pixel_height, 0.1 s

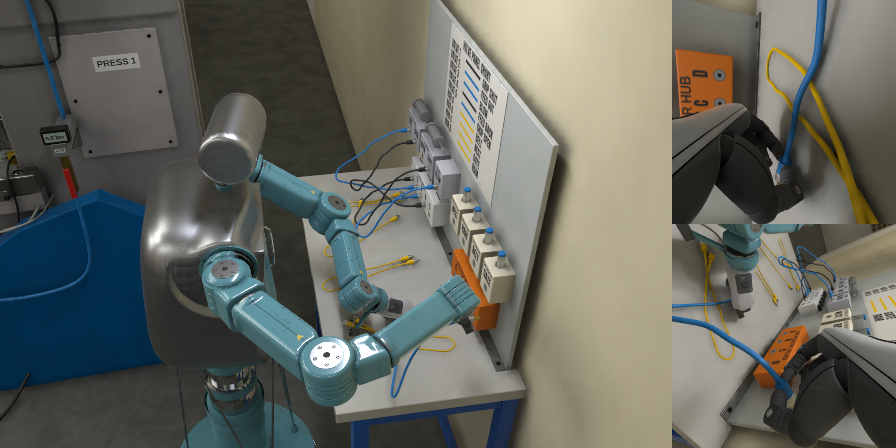R 263 1035 986, 43 90 6, -14 0 99, 3, tips 19 34 107, 20 57 108, 7 45 63. L 146 1243 1210, 10 79 60, -99 0 17, 2, tips 18 -34 106, 18 -58 108, 7 -44 71. Base. Camera 1245, -1 61 79, 100 2 0

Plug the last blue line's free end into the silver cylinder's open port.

R466321210500500500497t501508497i500492496m500500500 L401309030500500500498t502488493i503512492m500500498 B500500500
